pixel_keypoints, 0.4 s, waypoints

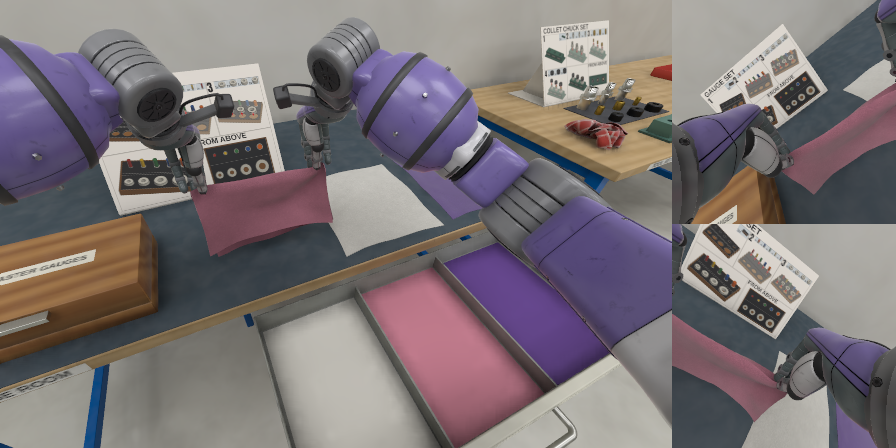R -40 -116 571, 0 75 66, -35 -62 70, 0, tips 13 42 123, 22 50 125, 4 55 125, -12 47 122. L -229 -67 515, 0 75 66, 36 62 -70, 0, tips 17 -40 123, 17 -53 124, 4 -49 126, -12 -47 122. Base. Head -20 41. Camera 1296, 0 -75 -66

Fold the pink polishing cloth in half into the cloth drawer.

R473308499478410499475403499t505526487i497480490m500492497r500500500 L340335499t502474487i503515493m501511494r500500500 B495553395
